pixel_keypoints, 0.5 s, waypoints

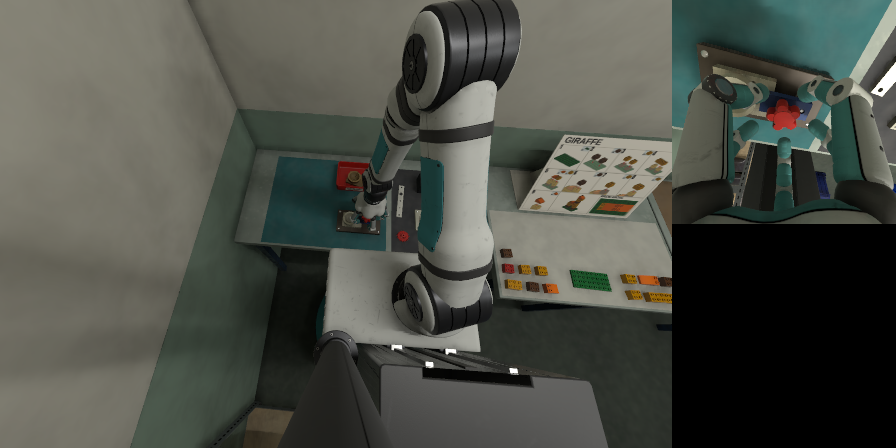R 116 -28 918, 0 38 93, 71 65 -27, 61, tips 0 -39 146, 35 -12 147, 23 30 147, -23 32 146, -37 -12 146. Base. Camera 1689, 0 -37 -93

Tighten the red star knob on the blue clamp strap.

R536446421519456438545489424t500479500i521493500m513519500r487517500l481493500 B500500500
